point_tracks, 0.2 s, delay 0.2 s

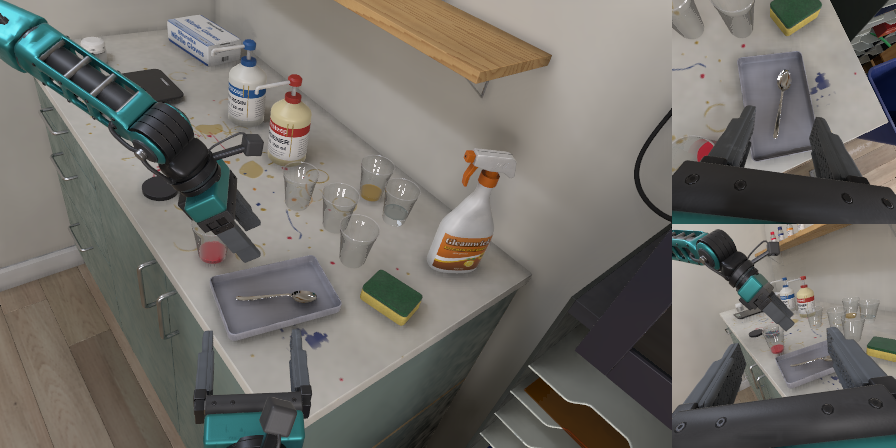R -95 139 579, -13 -67 73, 98 3 20, 88. L -133 20 775, 42 64 64, 11 67 -74, 60. Camera 689, 16 -74 -65
0: (253.1, 449.0, 0.492)
1: (202.9, 345.5, 0.568)
2: (298.5, 343.6, 0.590)
10: (202.0, 181.2, 0.698)
11: (247.5, 254.3, 0.745)
12: (248.6, 218.7, 0.804)

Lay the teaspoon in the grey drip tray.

0: (253.1, 448.8, 0.492)
1: (203.0, 345.4, 0.568)
2: (298.6, 343.5, 0.590)
10: (201.6, 180.3, 0.696)
11: (246.9, 253.8, 0.744)
12: (248.0, 218.2, 0.803)
